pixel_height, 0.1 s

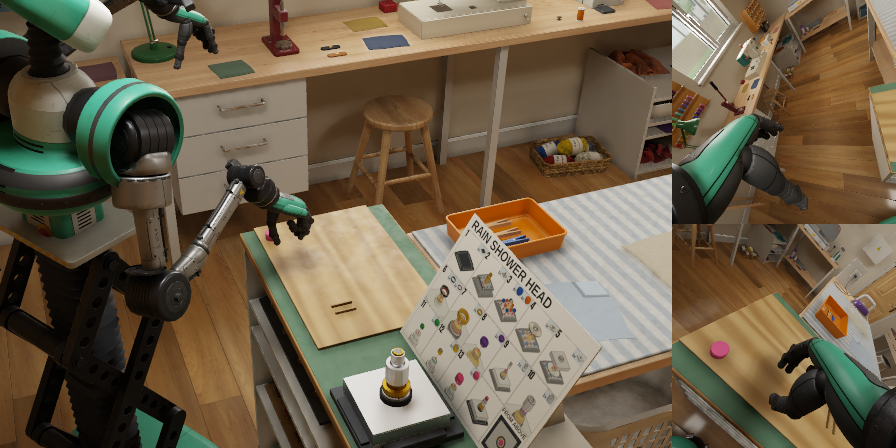R -110 1106 1607, -1 100 -2, 84 1 54, 40, tips 15 19 124, 24 74 125, 6 74 125, -10 40 67, -22 39 60. L -328 784 1881, 0 100 0, -61 0 -79, 96, tips 15 12 123, 21 -106 124, 4 -106 125, -13 -107 122, -28 -104 102. Base. Camera 1189, 0 56 83, 100 0 0

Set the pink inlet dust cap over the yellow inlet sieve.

R278227072500500500499t500500500i500500500m500500500r500500500l501500500 L195055404500500500500 B500500500
